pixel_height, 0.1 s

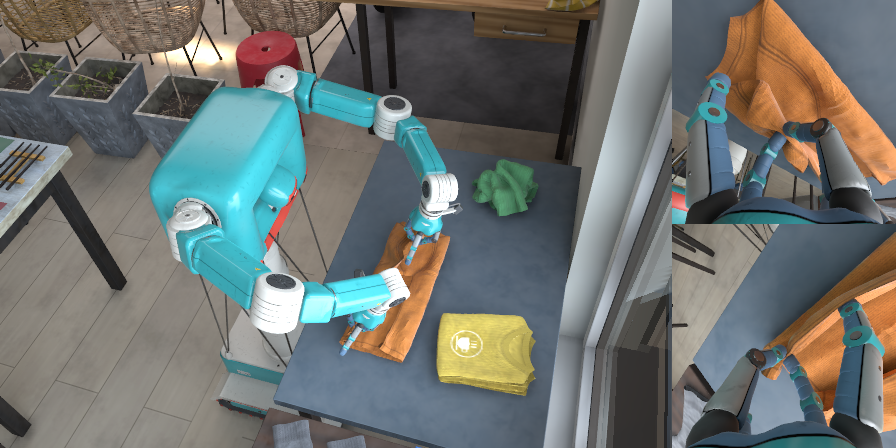R -107 1314 849, -44 88 15, 81 47 -35, 0, tips 0 -5 124, 75 0 121, 0 7 123, -81 0 120. L 66 1283 1077, -26 96 8, 88 27 -39, 0, tips 0 7 120, 75 0 122, 0 -6 119, -75 0 122. Base. Camera 1369, -9 74 67, 99 12 0

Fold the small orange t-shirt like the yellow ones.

R355325050501500502500t500532470i500500500m500460458r496500497 L419243075501500501501t500477481i500500500m500530471r499500500 B500500500
